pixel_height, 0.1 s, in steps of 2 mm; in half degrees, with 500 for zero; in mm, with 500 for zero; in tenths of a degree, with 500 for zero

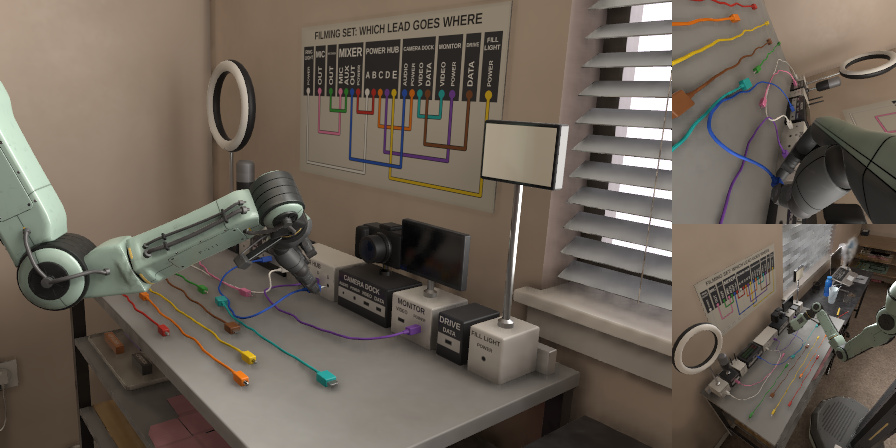R -42 347 1056, 47 83 30, -41 -10 91, 0, tips 18 42 148, 22 68 150, 8 54 76, -14 52 68. Base. Camera 1217, 1 22 98, 100 -3 0

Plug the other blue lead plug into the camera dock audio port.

R315285428500486501499t502514496i502487495m500500500r500500500 B500500500
